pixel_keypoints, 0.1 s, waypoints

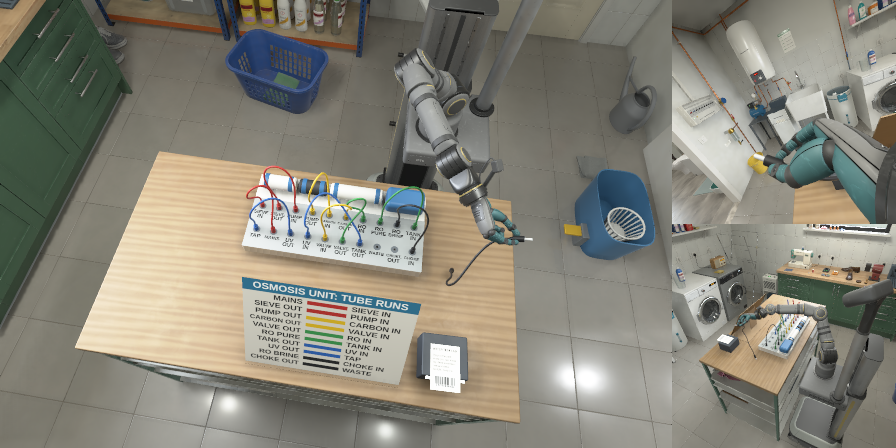R 401 29 932, 88 44 18, -35 85 -39, 2, tips 13 30 104, 13 51 105, 6 38 53. Base. Camera 1191, 2 -45 -89

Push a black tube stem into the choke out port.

R619495517649530549647539554t501513495i502486495m500499500 B500499500
